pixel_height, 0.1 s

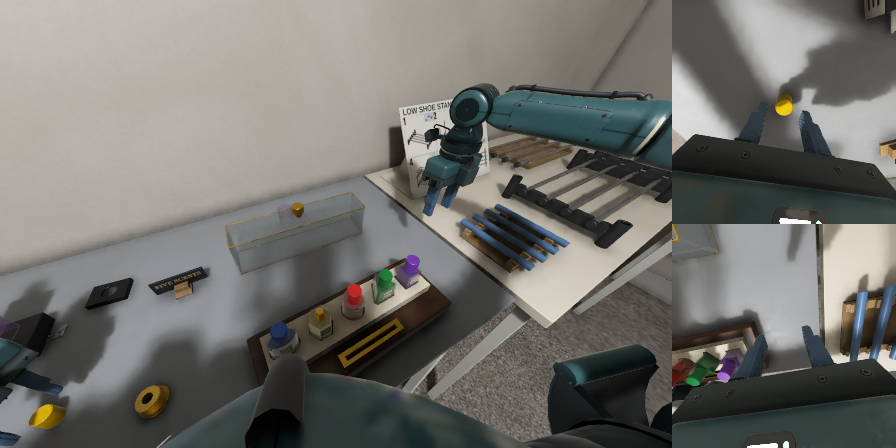R 234 307 415, 0 100 -1, 86 0 50, 50. L -438 411 64, 1 100 0, 15 0 99, 45. Base. Camera 460, 0 66 75, 100 0 0

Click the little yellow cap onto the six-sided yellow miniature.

R437205153500500500500 L034413036500500500495 B500500500
